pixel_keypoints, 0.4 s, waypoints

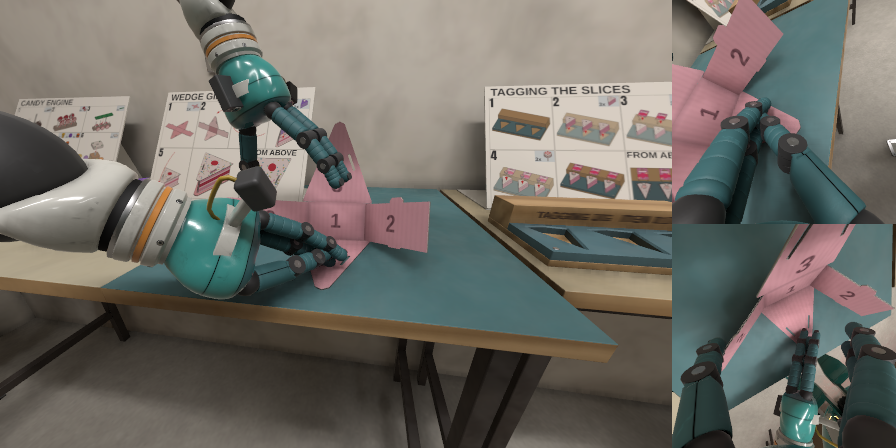R -60 -50 303, 34 88 32, 84 -13 -53, 126, tips 0 -76 145, 12 74 147, -12 74 147. L -12 56 255, 75 35 56, 9 79 -61, 0, tips 0 -26 141, 12 -23 156, -12 -26 158. Base. Head -12 22. Camera 159, 0 -93 -37

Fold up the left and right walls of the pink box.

R460247331454444332563382424t500500500i500500500m500500500 L378526510489586507488562507t500496498i500508500m500522494 B500500500 E500500
